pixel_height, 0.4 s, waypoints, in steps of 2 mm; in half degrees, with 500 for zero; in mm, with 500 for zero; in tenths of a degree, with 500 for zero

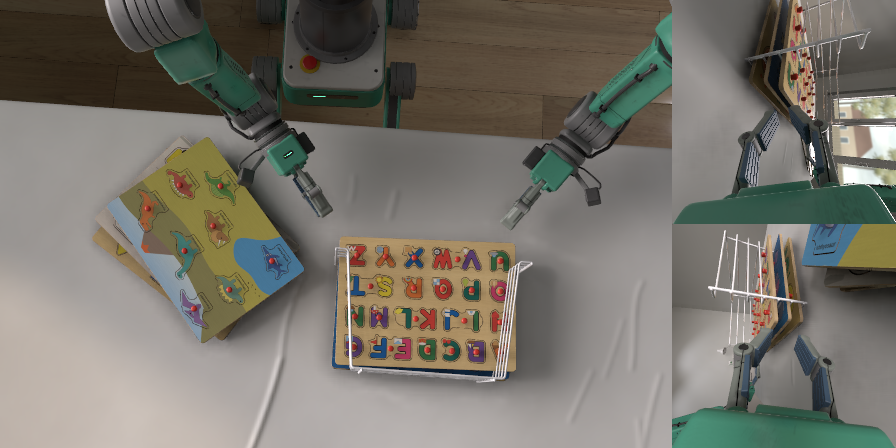R -18 1333 310, 56 29 -78, -17 96 24, 31. L 300 1333 288, -62 29 -73, -19 -96 -23, 15. Base. Camera 2137, 0 98 21, 100 0 0

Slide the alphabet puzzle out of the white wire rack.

R321208402 L507247401 B500500500
